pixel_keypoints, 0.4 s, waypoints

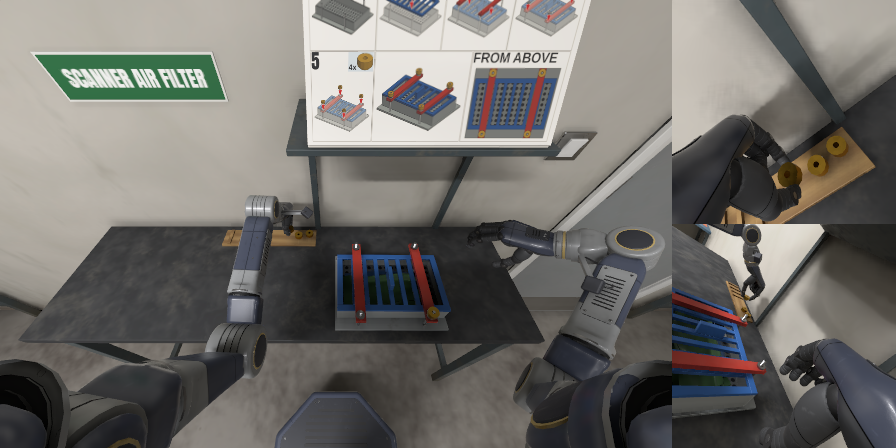R 377 75 603, -31 45 84, -76 -65 7, 65, tips 15 7 124, 21 86 126, 4 87 125, -12 87 122, -28 89 109. L -158 13 802, 0 65 76, -4 76 -65, 12, tips 15 -27 124, 15 -63 125, 6 -45 63, -10 -42 56, -22 -42 51. Base. Head 0 49. Camera 685, 0 -66 -75

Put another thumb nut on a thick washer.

R693513500658558500634528499t500500500i500500500m500500500r500500500l500500500 L458458431463504442463496434t502486496i502512496m500500500r499499500l500500500 B500500500
